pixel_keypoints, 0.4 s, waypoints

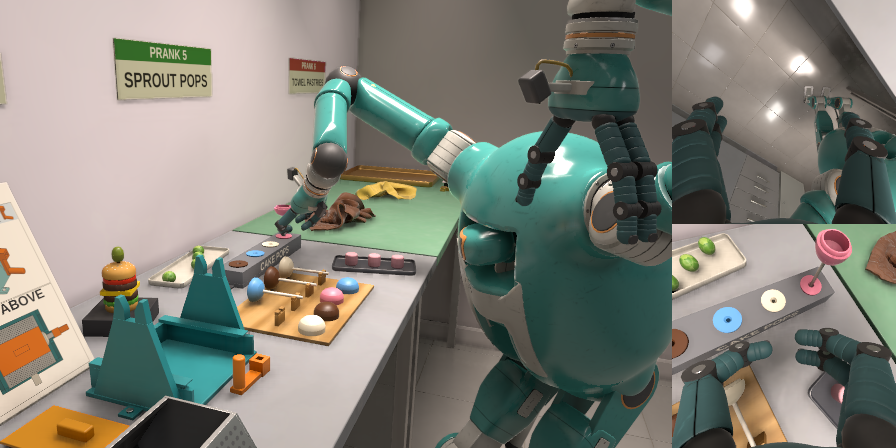R -97 10 1267, -36 58 73, 71 -34 62, 22, tips 0 -20 130, 12 19 131, -12 19 131. L 239 -16 546, -3 97 26, -35 -25 90, 126, tips 0 75 145, 12 -74 147, -12 -74 147. Base. Camera 1283, 3 -97 -26

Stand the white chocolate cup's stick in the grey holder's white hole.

R468442486456519459466508466t500499500i500500500m500500500 L754290500 B500500500
